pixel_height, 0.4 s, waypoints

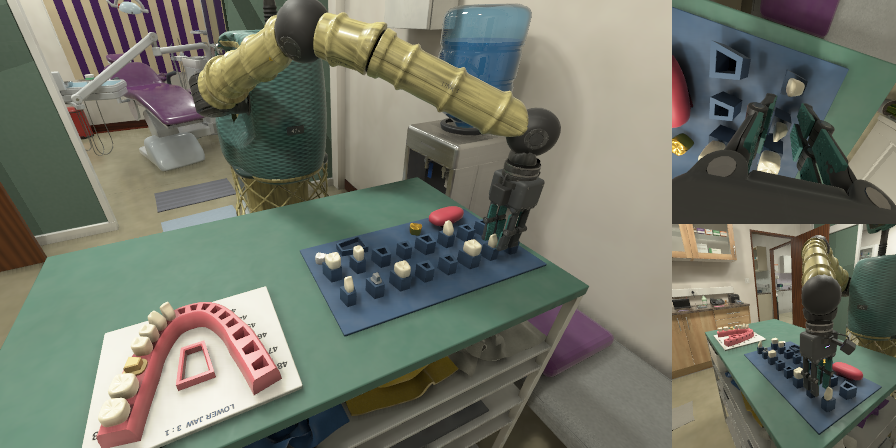R 359 419 600, 0 100 0, 38 0 -92, 31. Base. Camera 478, -1 54 84, 100 2 0

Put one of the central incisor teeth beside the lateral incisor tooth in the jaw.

R500235059500500500479 B500500500
